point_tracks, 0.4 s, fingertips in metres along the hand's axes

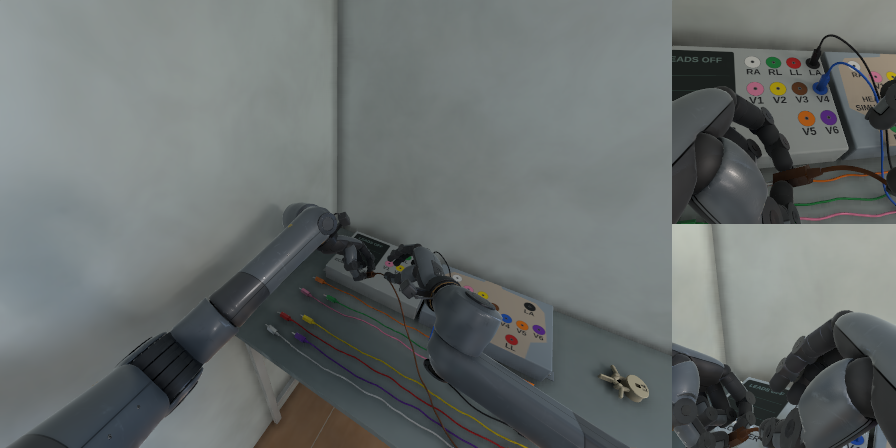R 126 96 615, -51 24 83, 40 -79 47, 23, tips 17 27 124, 25 66 124, 6 66 124, -13 40 67. L 77 130 683, 47 88 0, -42 23 -88, 0, tips 16 -34 108, 25 -57 110, 6 -45 63, -14 -43 57. Base. Camera 668, 0 -80 -61
0: (435.6, 259.2, 0.516)
1: (388.9, 275.0, 0.605)
2: (394.6, 258.4, 0.625)
3 thumb: (0.017, 0.027, 0.124)
4 index: (0.025, 0.066, 0.124)
5 middle: (0.006, 0.066, 0.124)
6 ring: (-0.013, 0.040, 0.067)
10: (343.1, 232.9, 0.683)
11: (364.8, 277.6, 0.674)
12: (367.5, 274.3, 0.692)
13 thumb: (0.016, -0.034, 0.108)
14 index: (0.025, -0.057, 0.110)
15 middle: (0.006, -0.045, 0.063)
16 ring: (-0.014, -0.043, 0.057)
base: (0.000, 0.000, 0.000)

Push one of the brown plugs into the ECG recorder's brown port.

0: (430.1, 262.5, 0.517)
1: (383.8, 277.2, 0.606)
2: (389.8, 260.6, 0.626)
3 thumb: (0.017, 0.027, 0.123)
4 index: (0.025, 0.067, 0.125)
5 middle: (0.006, 0.067, 0.125)
10: (342.9, 233.0, 0.684)
11: (364.6, 277.7, 0.675)
12: (367.3, 274.4, 0.693)
13 thumb: (0.018, -0.041, 0.105)
14 index: (0.024, -0.050, 0.106)
15 middle: (0.006, -0.045, 0.064)
16 ring: (-0.013, -0.043, 0.057)
